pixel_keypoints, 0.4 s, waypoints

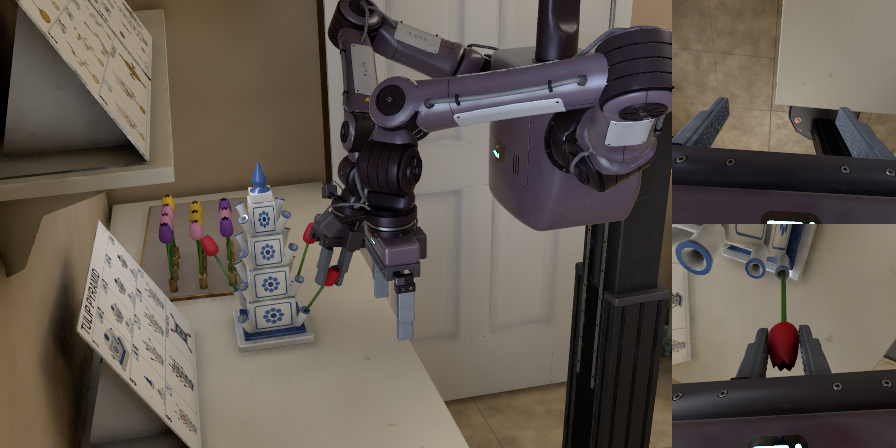R -12 102 1528, -26 92 29, 82 5 57, 30. L 78 117 1120, 5 92 40, -21 -38 90, 110. Base. Camera 852, -5 -92 -40

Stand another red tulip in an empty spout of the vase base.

R508495502482581503501582501 L554505500543593500569659500 B500500500
